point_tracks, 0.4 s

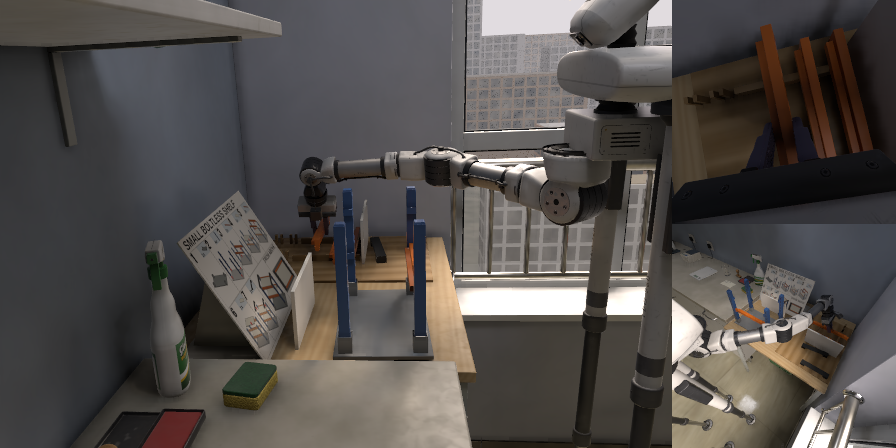R -47 19 1704, 9 75 66, 99 -1 -11, 24. Base. Camera 579, -5 -96 -28
0: (315.5, 199.0, 1.625)
1: (312.7, 229.3, 1.707)
2: (326.9, 229.1, 1.702)
base: (0.000, 0.000, 0.000)

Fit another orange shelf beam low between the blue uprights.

0: (315.3, 197.8, 1.623)
1: (314.1, 228.2, 1.704)
2: (325.2, 228.0, 1.700)
